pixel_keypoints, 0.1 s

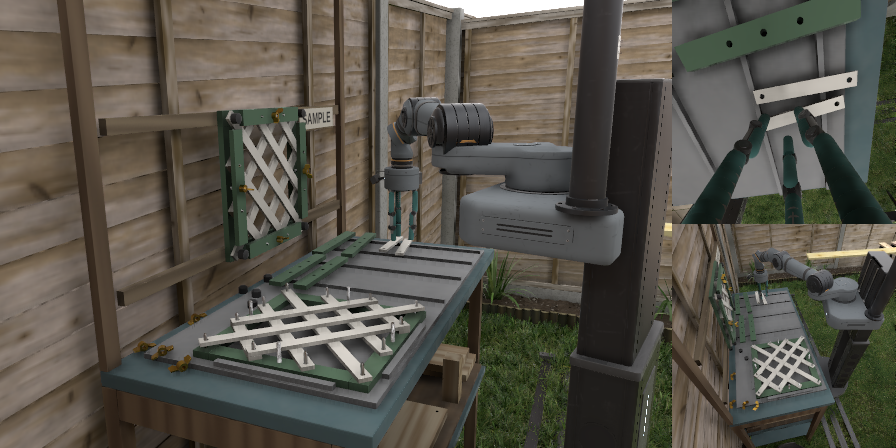R 192 31 1688, 1 97 22, -14 -22 97, 45. Base. Camera 476, -1 -97 -22

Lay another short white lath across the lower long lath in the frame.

R564455501567519502560511501 B500500500
